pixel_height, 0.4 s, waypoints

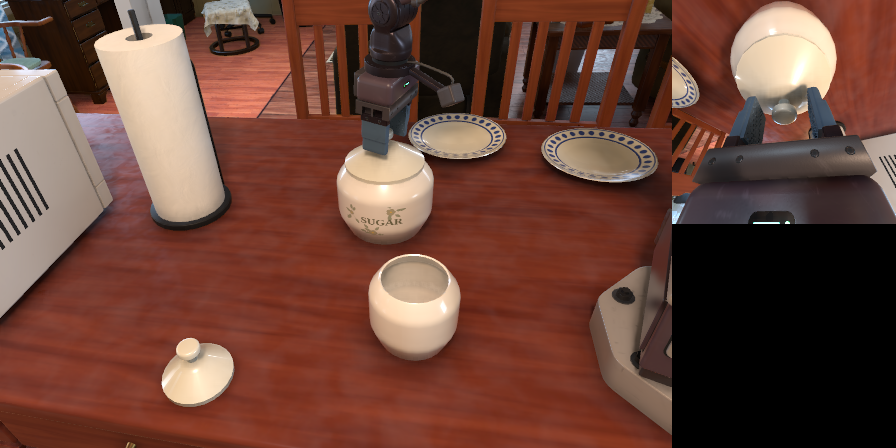R 50 348 659, -6 100 4, -52 0 -85, 54. Camera 514, -4 61 79, 100 7 0

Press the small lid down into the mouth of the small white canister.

R384131171500499500506
